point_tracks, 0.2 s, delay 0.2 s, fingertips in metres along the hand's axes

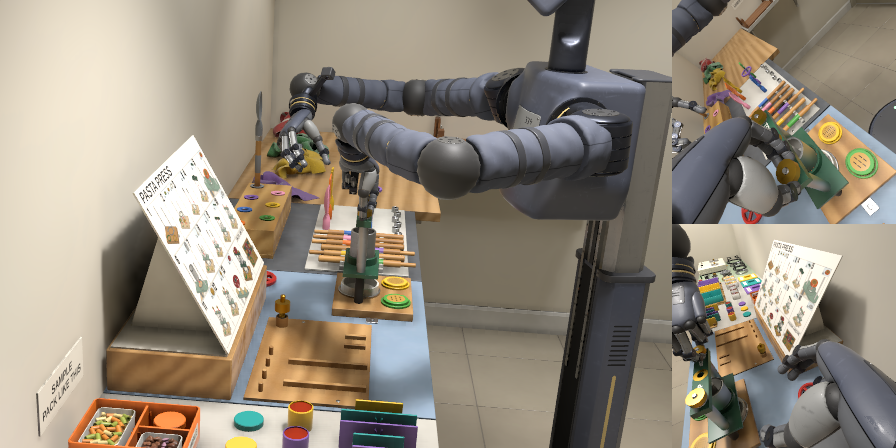R -50 -138 1903, 44 87 -21, -69 18 -70, 62, tips 14 8 124, 24 85 125, 6 85 125, -10 40 66, -22 39 60. L 57 -26 1715, -6 95 31, -23 29 -93, 21, tips 16 -29 124, 24 -66 126, 6 -65 125, -10 -42 56, -22 -42 51. Base. Camera 1521, 6 -95 -31
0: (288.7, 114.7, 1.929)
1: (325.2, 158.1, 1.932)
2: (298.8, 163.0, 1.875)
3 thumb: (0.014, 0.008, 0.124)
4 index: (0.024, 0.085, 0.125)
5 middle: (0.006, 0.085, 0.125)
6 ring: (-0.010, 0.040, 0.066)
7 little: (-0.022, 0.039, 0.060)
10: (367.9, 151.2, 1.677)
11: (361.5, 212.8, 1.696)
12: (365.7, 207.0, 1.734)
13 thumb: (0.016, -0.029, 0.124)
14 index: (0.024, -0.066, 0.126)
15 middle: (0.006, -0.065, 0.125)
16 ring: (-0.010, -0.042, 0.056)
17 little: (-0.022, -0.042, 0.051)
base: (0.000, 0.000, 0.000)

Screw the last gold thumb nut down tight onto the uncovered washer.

0: (288.7, 114.7, 1.929)
1: (325.2, 158.1, 1.932)
2: (298.8, 163.0, 1.874)
3 thumb: (0.015, 0.007, 0.124)
7 little: (-0.021, 0.040, 0.059)
10: (367.6, 150.7, 1.677)
11: (361.1, 211.1, 1.703)
12: (366.3, 208.0, 1.725)
13 thumb: (0.018, -0.063, 0.110)
14 index: (0.022, -0.048, 0.120)
15 middle: (0.005, -0.049, 0.118)
16 ring: (-0.011, -0.043, 0.056)
17 little: (-0.021, -0.041, 0.052)
